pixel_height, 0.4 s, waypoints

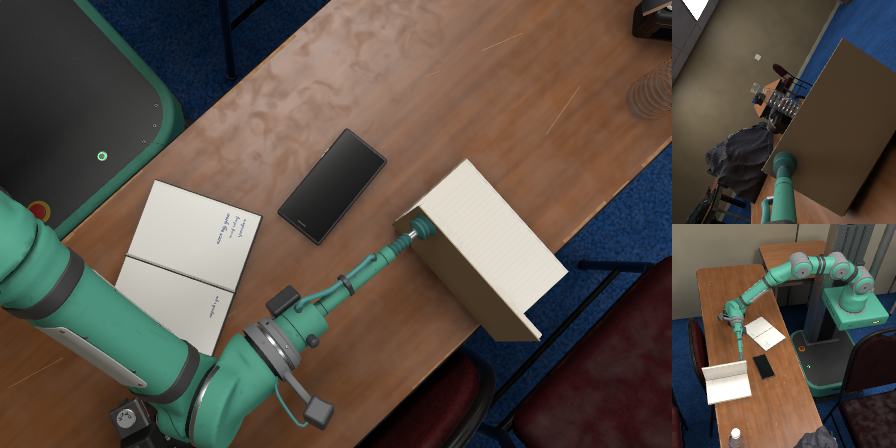R 111 778 78, 76 19 62, 28 76 -58, 0. Camera 898, 1 100 10, 100 -1 0

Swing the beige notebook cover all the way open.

R415237125518502486500
